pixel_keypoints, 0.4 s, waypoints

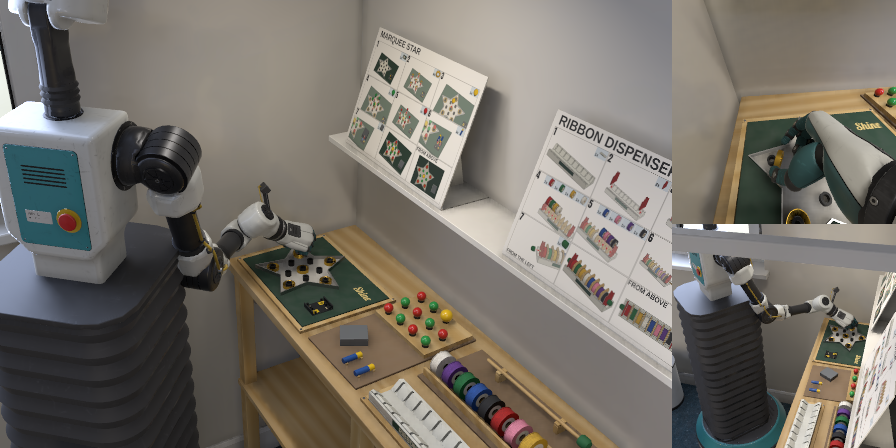R -102 56 2140, -5 43 90, 100 -4 8, 24, tips 15 20 124, 15 73 125, 6 44 74, -10 40 66, -21 39 60. Base. Camera 1160, 1 -87 -49

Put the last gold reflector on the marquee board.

R463511507453539507472538507t500500500i500500500m500500500r500500499l499501499 B500500500
